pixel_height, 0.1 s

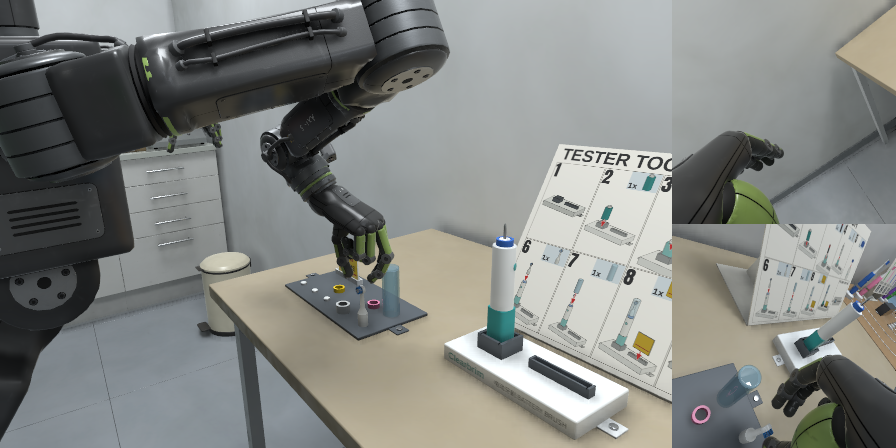R 25 280 701, 0 100 -1, 91 -1 -41, 26, tips 15 25 125, 24 67 125, 6 67 125, -10 40 66, -22 39 59. L -350 127 1187, 0 100 0, -85 0 -53, 96, tips 15 12 123, 21 -106 124, 4 -106 125, -13 -107 122, -28 -104 102. Base. Camera 379, -1 28 96, 100 5 0

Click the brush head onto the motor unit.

R360270099500500500497t500502500i500500499m500499500r500500501l501500499 L194144252 B500500500
